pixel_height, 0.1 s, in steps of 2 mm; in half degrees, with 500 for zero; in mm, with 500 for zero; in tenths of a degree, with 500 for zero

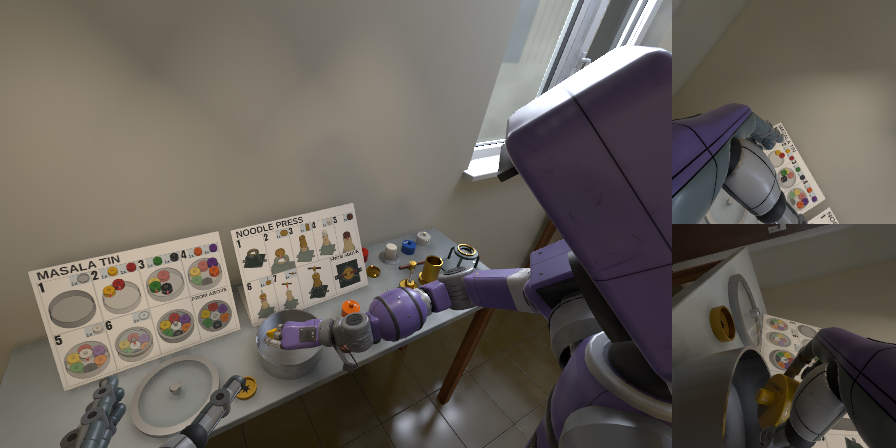R -100 710 518, -52 67 53, -85 -34 -40, 36, tips 15 12 125, 15 83 125, 6 44 65, -10 41 58. L -136 298 156, 0 18 98, 99 -10 2, 96, tips 15 12 123, 21 -106 124, 4 -106 125, -13 -107 122. Base. Camera 1631, 3 55 84, 100 -6 0

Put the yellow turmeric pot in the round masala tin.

R280331473500500500485t500512499i501489499m500500498r500501498 L170390666 B500500500
